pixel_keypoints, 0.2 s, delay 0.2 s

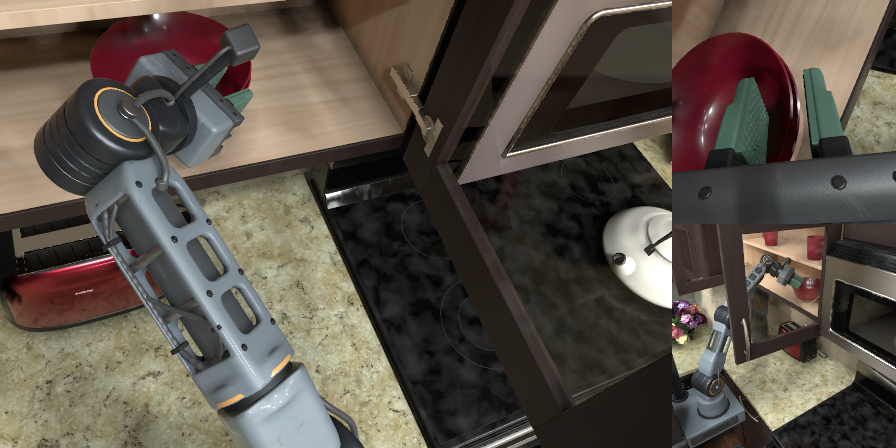R -119 -139 602, 35 -39 85, 72 70 2, 28. Camera 1023, 16 -55 -82

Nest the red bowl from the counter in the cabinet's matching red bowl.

R300408396345306414413404416
